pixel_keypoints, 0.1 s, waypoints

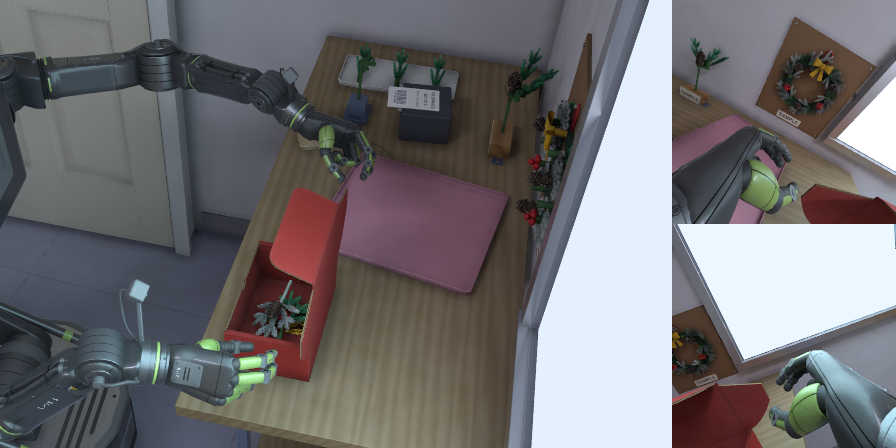R -115 189 1277, 63 -5 78, 75 31 -58, 29, tips 15 25 124, 24 69 125, 7 69 125, -10 40 66, -21 39 59. L 29 -92 1590, 26 92 -31, -95 18 -26, 29, tips 15 -25 124, 24 -68 125, 6 -69 125, -10 -40 66, -22 -39 60. Base. Camera 2051, 5 -71 -70

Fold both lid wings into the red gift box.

R399752495443703495466729501t500500500m500499500r501500499l500500500 L498337500500427500529420501t500501500m501499500r500499500l500500500 B500500500
